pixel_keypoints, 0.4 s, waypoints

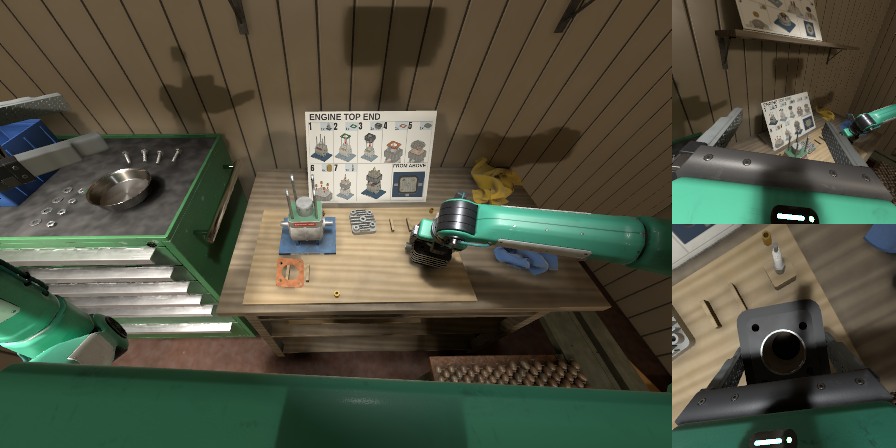R 272 55 694, 13 29 95, 95 24 -21, 100. L -336 -130 313, 64 -54 54, 76 56 -33, 110. Base. Head 2 50. Camera 640, 0 -64 -77

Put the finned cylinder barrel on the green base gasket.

R595487381555511379595505429 L115404496258383497218317497
